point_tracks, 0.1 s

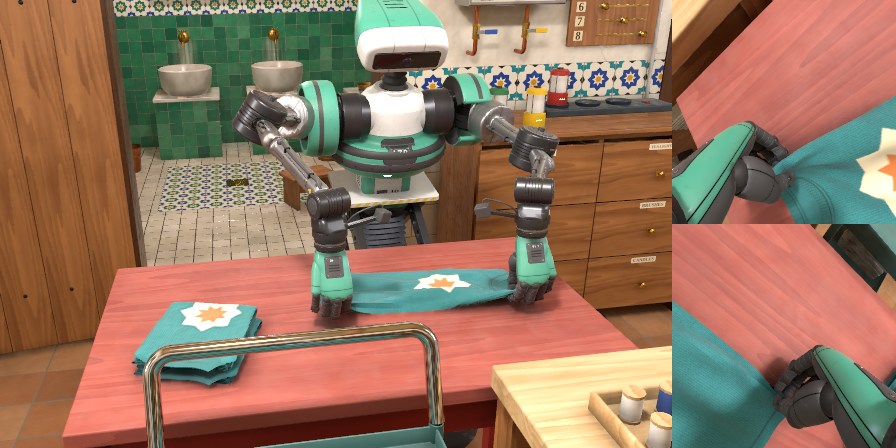R 2 157 1301, -8 57 82, 15 82 -56, 2, tips 16 41 123, 21 57 125, 4 58 125, -12 57 122, -28 59 109. L 359 136 1335, -7 59 81, -14 -81 57, 2, tips 16 -41 123, 21 -59 125, 4 -58 125, -13 -57 122, -27 -60 109. Base. Camera 644, -1 -93 -36
0: (341.3, 271.6, 1.203)
1: (335.3, 298.0, 1.307)
2: (337.0, 307.6, 1.295)
3: (0.016, 0.041, 0.123)
4: (0.021, 0.057, 0.125)
5: (0.004, 0.058, 0.125)
6: (-0.012, 0.057, 0.122)
7: (-0.028, 0.059, 0.109)
10: (530.8, 258.0, 1.239)
11: (510.6, 285.5, 1.342)
12: (513.8, 294.9, 1.329)
13: (0.016, -0.041, 0.123)
14: (0.021, -0.059, 0.125)
15: (0.004, -0.058, 0.125)
16: (-0.013, -0.057, 0.122)
17: (-0.027, -0.060, 0.109)
base: (0.000, 0.000, 0.000)

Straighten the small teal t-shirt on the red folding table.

0: (341.0, 269.3, 1.205)
1: (334.8, 295.1, 1.311)
2: (337.6, 310.9, 1.289)
3: (0.015, 0.031, 0.125)
4: (0.021, 0.062, 0.125)
5: (0.004, 0.060, 0.126)
6: (-0.012, 0.061, 0.122)
7: (-0.028, 0.063, 0.109)
10: (530.7, 256.9, 1.240)
11: (509.6, 283.3, 1.345)
12: (515.3, 298.7, 1.323)
13: (0.015, -0.030, 0.124)
14: (0.021, -0.061, 0.125)
15: (0.004, -0.061, 0.126)
16: (-0.013, -0.060, 0.122)
17: (-0.027, -0.063, 0.109)
